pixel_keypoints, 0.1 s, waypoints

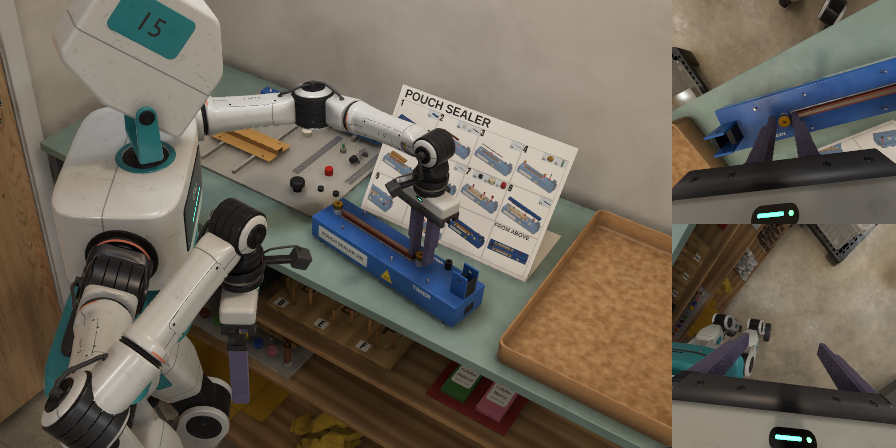R -137 203 1303, -3 77 63, 0 63 -77, 128. L 174 60 1769, -3 78 63, -62 -51 60, 29. Base. Camera 1250, 3 -77 -63

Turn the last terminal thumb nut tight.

L589472500573536496595547504 B500500500
